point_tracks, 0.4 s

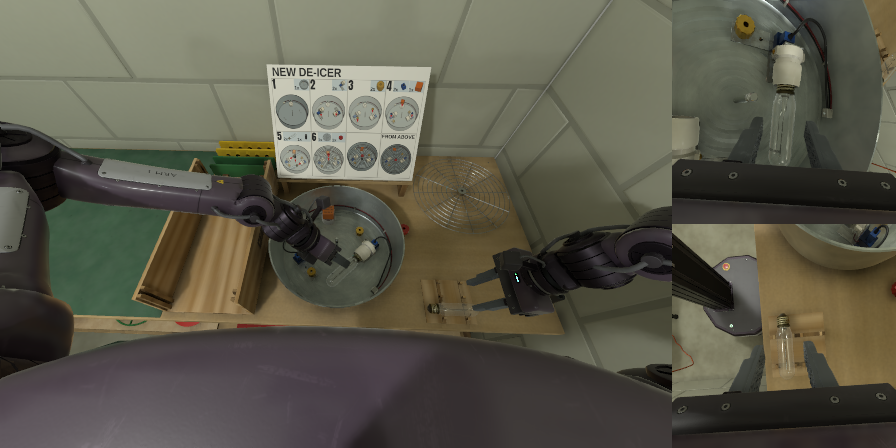R 299 149 528, -37 47 80, 3 -86 51, 43. L 6 89 645, 54 45 71, 62 35 -70, 46. Base. Camera 686, 0 -51 -86
0: (533.5, 276.7, 0.432)
1: (480.2, 308.8, 0.512)
2: (472.5, 279.0, 0.545)
10: (308.6, 238.3, 0.560)
11: (345.6, 263.2, 0.622)
12: (329.5, 251.9, 0.668)
base: (0.000, 0.000, 0.000)

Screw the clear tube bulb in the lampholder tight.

0: (533.2, 276.6, 0.432)
1: (480.0, 308.6, 0.512)
2: (472.3, 278.9, 0.544)
10: (312.4, 240.6, 0.580)
11: (348.7, 265.1, 0.637)
12: (334.0, 255.0, 0.683)
